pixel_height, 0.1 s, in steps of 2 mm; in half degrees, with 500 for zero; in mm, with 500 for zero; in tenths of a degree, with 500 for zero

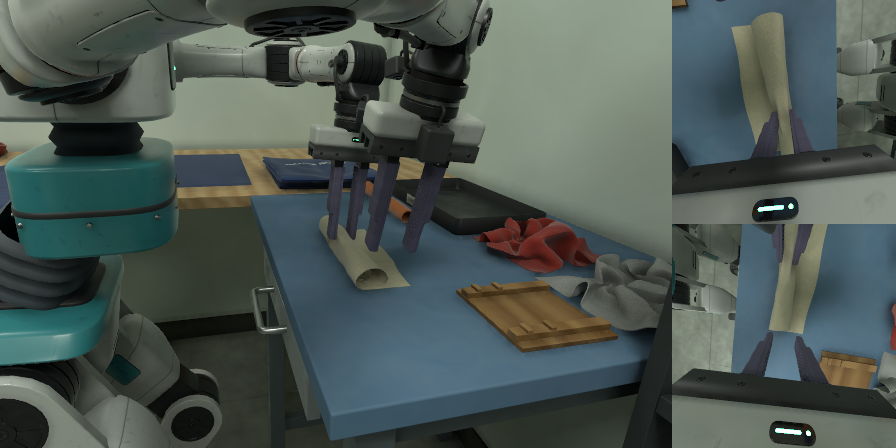R 77 191 528, -15 97 17, 96 10 26, 41. L 16 235 685, -8 100 -2, -96 -9 -25, 20. Base. Camera 1087, 1 31 95, 100 -3 0

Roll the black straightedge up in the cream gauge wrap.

R388240448502500494504 L338228427497500513490 B500500500
